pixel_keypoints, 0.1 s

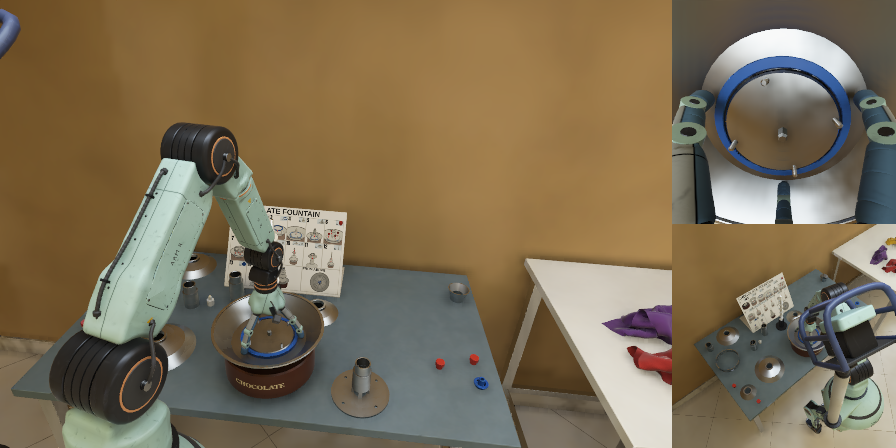R -184 294 1124, -3 88 47, -99 -7 7, 142, tips 0 -89 143, 77 44 143, -77 44 142. Base. Camera 913, 4 -88 -47

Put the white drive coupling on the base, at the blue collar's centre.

R426595506457652506400643508t500509504i491496504m506497504 B500500500
